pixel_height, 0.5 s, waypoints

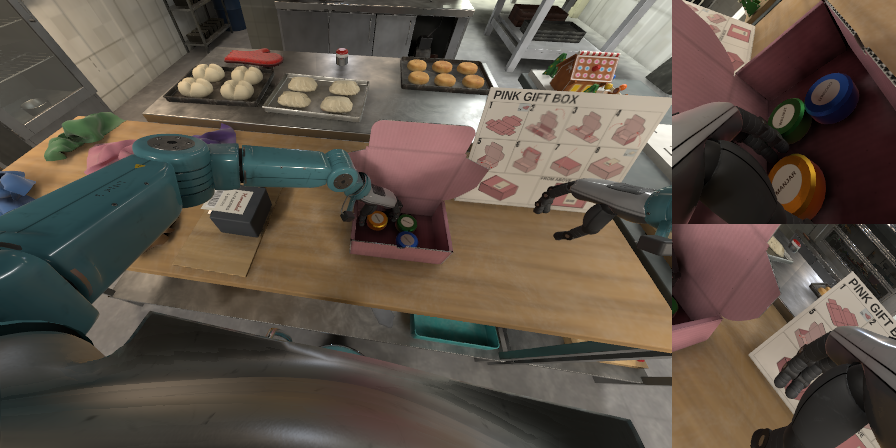R 430 368 251, -1 100 9, -15 -9 98, 44, tips 15 17 124, 21 76 125, 4 76 125. L 118 520 361, 4 100 1, -98 4 -20, 77, tips 15 -1 124, 21 -92 125, 4 -93 126. Base. Camera 542, 0 83 55, 100 0 0

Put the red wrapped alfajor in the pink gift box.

R551220173500500500501t500500500i500500500m500500500 L378216034500500500501t500500500i500499500m500499500 B500500500
